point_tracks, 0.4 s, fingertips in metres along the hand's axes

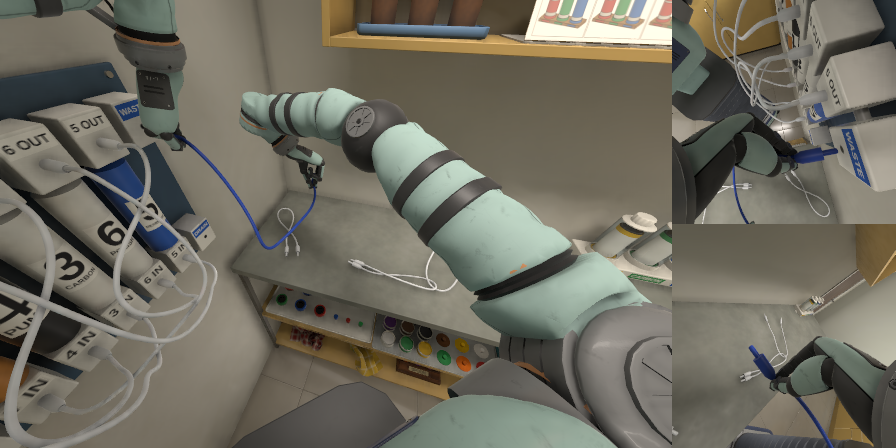R -62 -104 593, -1 75 66, 100 -2 4, 0, tips 13 35 105, 14 45 106, 6 38 52. L -264 -144 367, -34 7 94, -5 -100 6, 0, tips 10 -32 105, 18 -43 106, 4 -41 105. Base. Head -24 42. Camera 1500, 1 -72 -69
0: (308.6, 138.2, 0.514)
1: (307.9, 183.6, 0.593)
2: (315.5, 183.5, 0.594)
3 thumb: (0.013, 0.035, 0.105)
4 index: (0.014, 0.045, 0.106)
5 middle: (0.006, 0.038, 0.052)
10: (138.0, 88.3, 0.254)
11: (173.4, 129.0, 0.367)
12: (173.5, 140.9, 0.366)
13 thumb: (0.010, -0.032, 0.105)
14 index: (0.018, -0.043, 0.106)
15 middle: (0.004, -0.041, 0.105)
base: (0.000, 0.000, 0.000)
head: (-0.419, 0.734)

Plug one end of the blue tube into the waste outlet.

0: (308.6, 138.2, 0.515)
1: (307.8, 183.6, 0.593)
2: (315.4, 183.5, 0.594)
3 thumb: (0.014, 0.049, 0.100)
4 index: (0.017, 0.029, 0.100)
10: (125.2, 80.7, 0.252)
11: (167.8, 126.5, 0.366)
12: (168.2, 138.3, 0.364)
13 thumb: (0.014, -0.043, 0.101)
14 index: (0.017, -0.034, 0.102)
15 middle: (0.003, -0.038, 0.103)
